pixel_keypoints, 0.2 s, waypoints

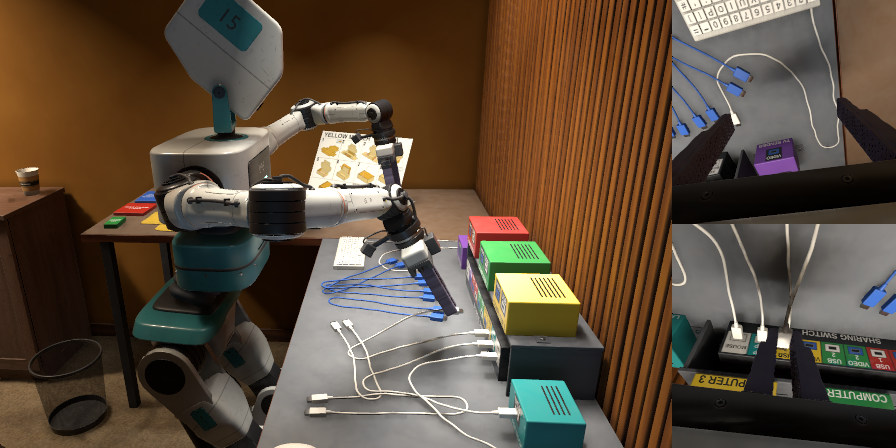R 235 170 1090, 51 83 23, 12 -33 94, 16. L 181 -82 1580, 22 93 29, 19 -33 93, 128. Base. Camera 634, -2 -94 -33

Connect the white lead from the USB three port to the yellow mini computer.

R595528413625609419623601408 L551401500561448500557469500 B499500500
